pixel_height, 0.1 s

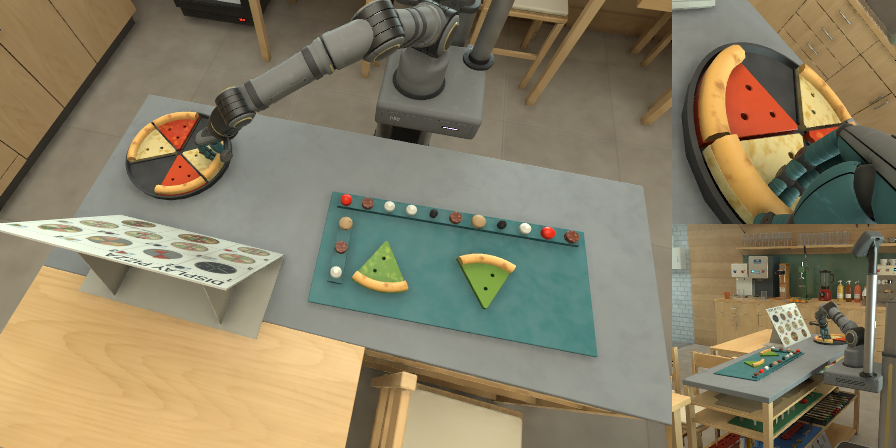R -308 725 520, 3 100 0, -96 3 28, 14, tips 13 26 104, 17 53 105, 4 54 105. Base. Camera 763, -1 91 42, 100 1 0

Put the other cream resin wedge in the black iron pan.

R218158030502500509486t501519494i500488496m500492497 B500500500
